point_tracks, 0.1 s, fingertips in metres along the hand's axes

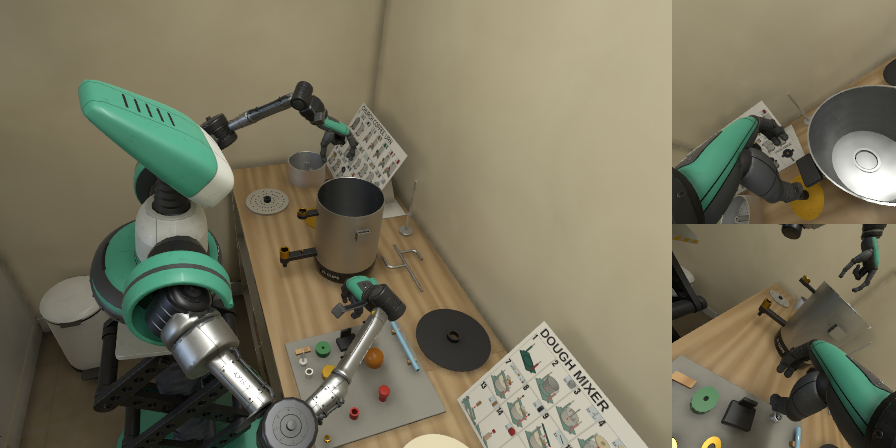R 39 212 1151, -13 63 76, -30 -76 58, 32, tips 15 23 124, 24 70 126, 7 71 126, -10 40 66, -22 39 60. L 4 -203 1355, -3 80 60, -94 17 -29, 66, tips 15 -6 125, 24 -87 125, 6 -87 126, -10 -40 66, -21 -39 60. Base. Camera 1034, 6 -77 -64
0: (358.1, 280.5, 1.059)
1: (353.5, 314.3, 1.136)
2: (347.1, 296.7, 1.166)
3 thumb: (0.015, 0.023, 0.124)
4 index: (0.024, 0.070, 0.126)
5 middle: (0.007, 0.071, 0.126)
6 ring: (-0.010, 0.040, 0.066)
7 little: (-0.022, 0.039, 0.060)
10: (337.7, 118.8, 1.284)
11: (322.9, 157.9, 1.343)
12: (349.5, 154.2, 1.368)
13 thumb: (0.015, -0.006, 0.125)
14 index: (0.024, -0.087, 0.125)
15 middle: (0.006, -0.087, 0.126)
16 ring: (-0.010, -0.040, 0.066)
17 little: (-0.021, -0.039, 0.060)
base: (0.000, 0.000, 0.000)

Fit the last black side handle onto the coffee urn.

0: (352.7, 283.7, 1.093)
1: (352.6, 322.0, 1.153)
2: (344.7, 306.7, 1.189)
3 thumb: (0.015, 0.024, 0.124)
4 index: (0.023, 0.070, 0.126)
6 ring: (-0.010, 0.041, 0.066)
7 little: (-0.022, 0.039, 0.059)
10: (337.7, 118.8, 1.284)
11: (322.9, 158.0, 1.343)
12: (349.6, 154.2, 1.368)
13 thumb: (0.015, -0.007, 0.125)
17 little: (-0.021, -0.039, 0.059)
